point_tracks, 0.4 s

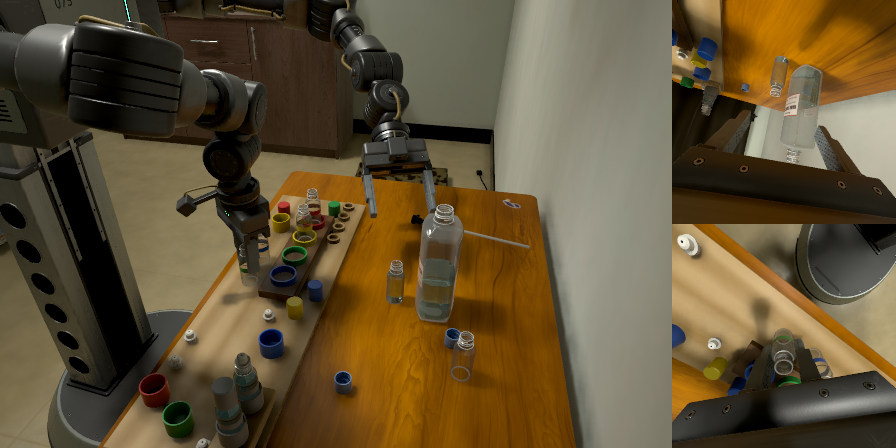R -155 64 879, 2 83 55, -56 -45 69, 30. L 113 -28 850, 10 92 -38, 99 -8 6, 90. Base. Camera 590, -2 -84 -55
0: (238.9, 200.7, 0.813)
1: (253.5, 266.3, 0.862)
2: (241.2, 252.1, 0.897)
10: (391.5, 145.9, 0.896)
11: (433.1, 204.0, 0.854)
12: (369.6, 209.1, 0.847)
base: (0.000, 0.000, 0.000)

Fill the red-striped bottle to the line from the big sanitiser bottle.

0: (238.9, 200.9, 0.813)
1: (252.7, 265.6, 0.864)
2: (241.9, 253.1, 0.894)
10: (409.6, 178.2, 0.932)
11: (455.1, 226.6, 0.865)
12: (392.9, 231.8, 0.855)
